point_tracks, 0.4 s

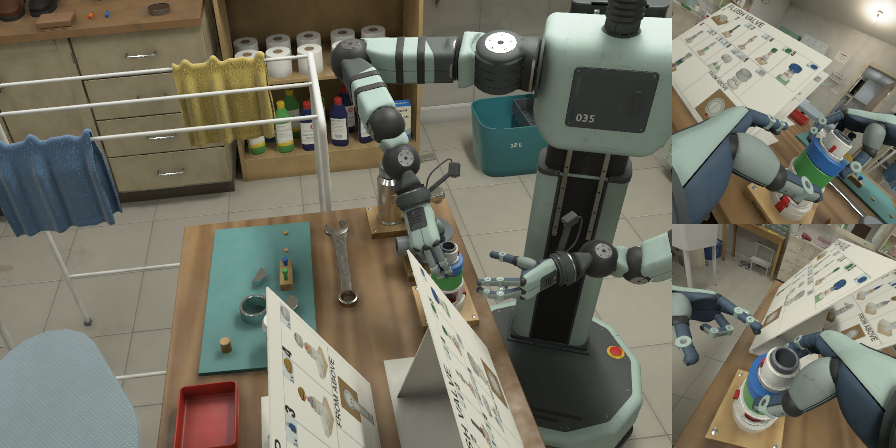R 204 69 1218, 49 72 49, -14 62 -77, 52, tips 13 5 105, 20 70 105, 5 70 105, -8 36 46. L 280 86 1199, -90 -14 41, 41 -58 70, 78, tips 13 7 104, 20 -82 107, 5 -86 105, -8 -34 56. Base. Camera 950, -6 -78 -62
0: (417.0, 213.0, 1.159)
1: (445.1, 247.3, 1.246)
2: (444.5, 273.2, 1.191)
3: (0.013, 0.005, 0.105)
4: (0.020, 0.070, 0.105)
5: (0.005, 0.070, 0.105)
6: (-0.008, 0.036, 0.046)
10: (556.7, 281.4, 1.150)
11: (494.7, 253.4, 1.234)
12: (481.6, 287.5, 1.164)
13: (0.013, 0.007, 0.104)
14: (0.020, -0.082, 0.107)
15: (0.005, -0.086, 0.105)
16: (-0.008, -0.034, 0.056)
base: (0.000, 0.000, 0.000)

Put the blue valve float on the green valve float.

0: (416.7, 213.7, 1.159)
1: (444.9, 247.4, 1.247)
2: (444.3, 274.6, 1.189)
3: (0.013, 0.003, 0.105)
4: (0.020, 0.072, 0.105)
5: (0.005, 0.072, 0.105)
6: (-0.008, 0.037, 0.046)
10: (556.7, 281.5, 1.150)
11: (494.7, 253.4, 1.234)
12: (481.6, 287.6, 1.164)
14: (0.020, -0.085, 0.105)
15: (0.005, -0.085, 0.105)
